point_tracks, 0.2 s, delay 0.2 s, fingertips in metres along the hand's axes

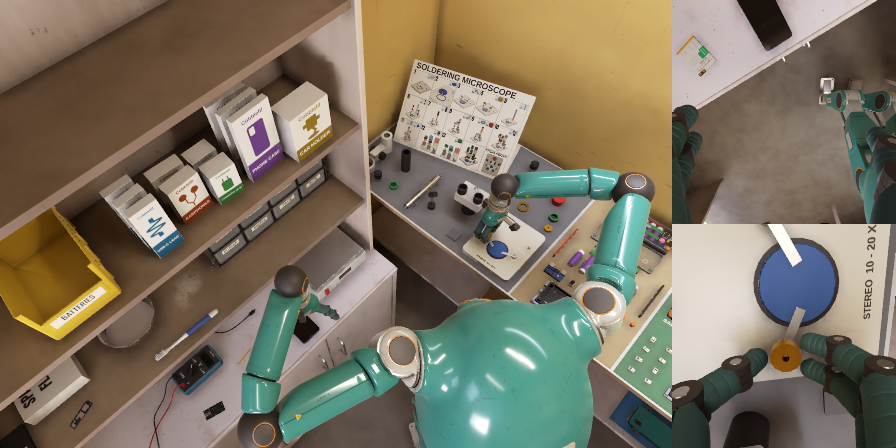R 477 28 1492, 8 55 83, -77 56 -30, 25, tips 0 -21 145, 12 21 146, -12 21 146. L -74 250 1216, 9 54 83, 98 -21 3, 126, tips 0 75 145, 12 -74 147, -12 -74 147. Base. Camera 1350, -9 -54 -84
0: (495.3, 209.8, 1.393)
1: (492.6, 227.8, 1.499)
2: (482.9, 236.0, 1.486)
3 thumb: (0.000, -0.021, 0.145)
4 index: (0.012, 0.021, 0.146)
5 middle: (-0.012, 0.021, 0.146)
10: (298.4, 302.2, 1.116)
11: (333.8, 315.2, 1.218)
12: (277.6, 327.4, 1.214)
13 thumb: (0.000, 0.075, 0.145)
14 index: (0.012, -0.074, 0.147)
15 middle: (-0.012, -0.074, 0.147)
base: (0.000, 0.000, 0.000)

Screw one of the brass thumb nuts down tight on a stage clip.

0: (495.1, 209.8, 1.392)
1: (485.7, 225.3, 1.505)
2: (489.2, 238.1, 1.479)
3 thumb: (0.000, -0.022, 0.145)
4 index: (0.012, 0.022, 0.146)
10: (298.4, 302.2, 1.116)
11: (333.8, 315.2, 1.218)
12: (277.6, 327.5, 1.214)
